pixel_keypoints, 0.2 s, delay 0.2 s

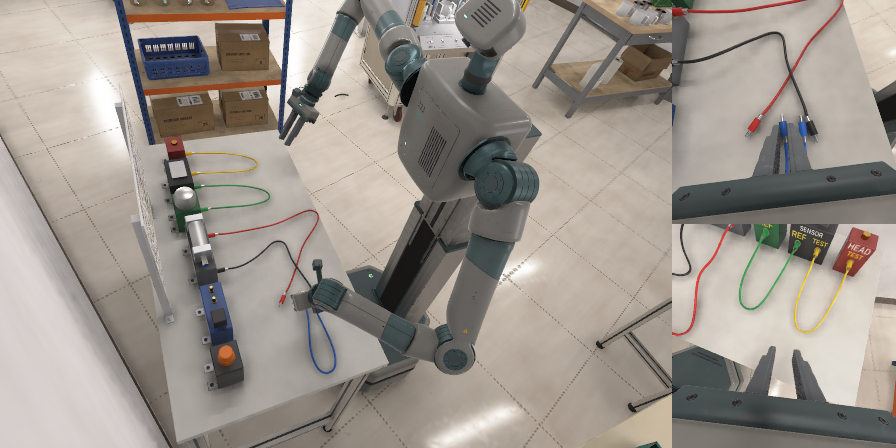R -195 -325 1564, -52 73 43, -59 -68 43, 30. L -104 228 1262, -34 19 92, 90 -23 38, 13. Base. Camera 1153, 16 -62 -76

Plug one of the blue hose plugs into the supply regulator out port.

R464333500 L473628411467625419459628422 B500500500
